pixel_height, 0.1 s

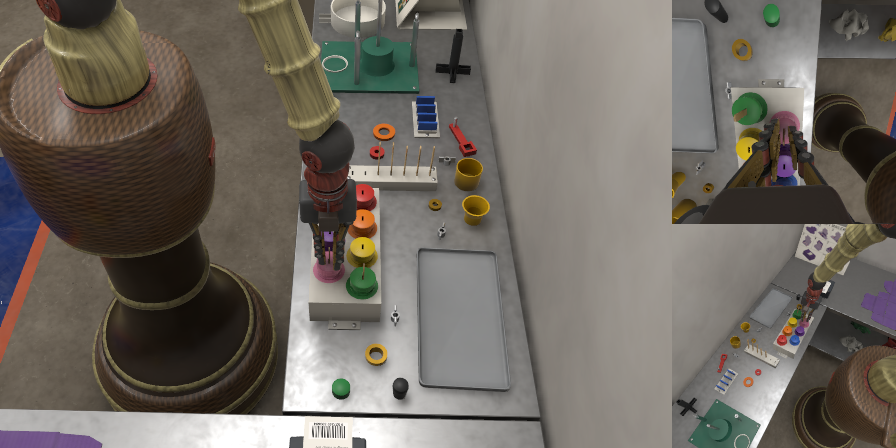R -16 974 708, 0 100 0, -100 0 -3, 13. Camera 1093, 0 78 62, 100 0 0

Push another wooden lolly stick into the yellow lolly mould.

R328251129
